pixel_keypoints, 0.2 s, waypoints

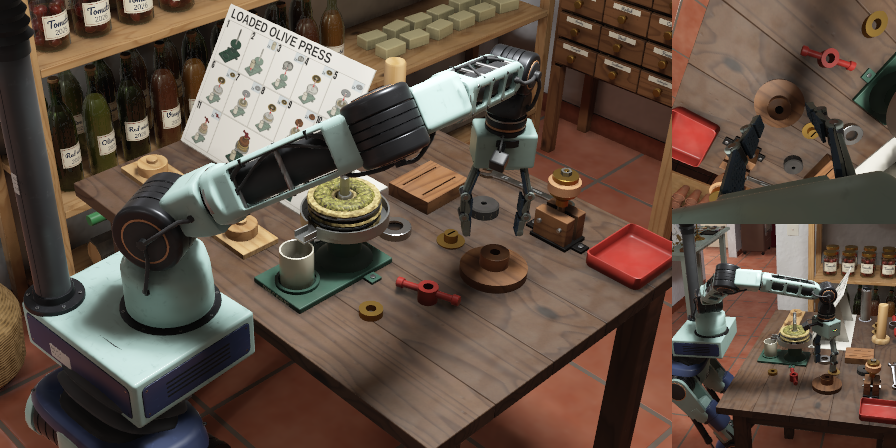R 260 -2 1704, -2 82 57, -100 0 -4, 75. Base. Camera 1059, 0 -83 -56

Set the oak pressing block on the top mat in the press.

R666421510688511509631513510 B500500500
